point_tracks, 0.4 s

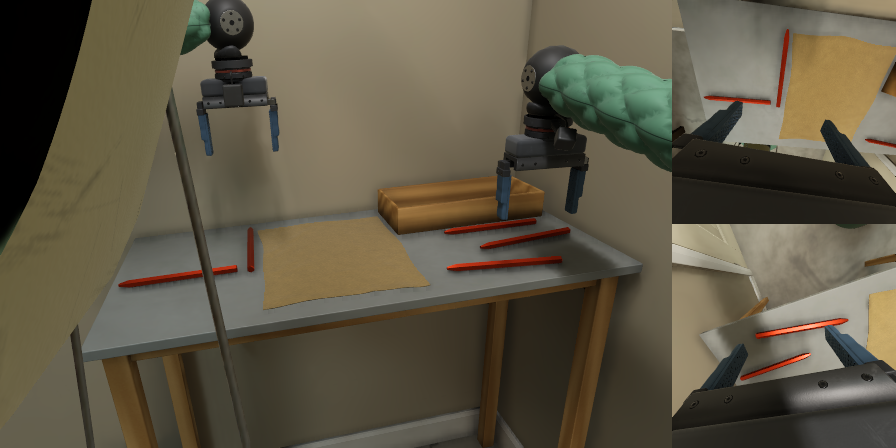R 333 -26 767, 5 93 37, -99 8 -9, 109. L -173 -143 856, 5 93 37, 100 -7 6, 110. Base. Camera 400, -5 -93 -37
0: (545.1, 134.9, 0.723)
1: (573.1, 204.1, 0.773)
2: (499.0, 210.4, 0.762)
10: (233.1, 77.5, 0.812)
11: (276.7, 143.1, 0.860)
12: (205.8, 147.6, 0.852)
base: (0.000, 0.000, 0.000)

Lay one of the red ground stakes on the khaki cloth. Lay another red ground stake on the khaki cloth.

0: (550.0, 137.5, 0.739)
1: (552.6, 204.7, 0.797)
2: (529.5, 211.9, 0.770)
10: (234.9, 119.0, 0.820)
11: (259.6, 182.6, 0.868)
12: (227.1, 185.3, 0.862)
base: (0.000, 0.000, -0.001)
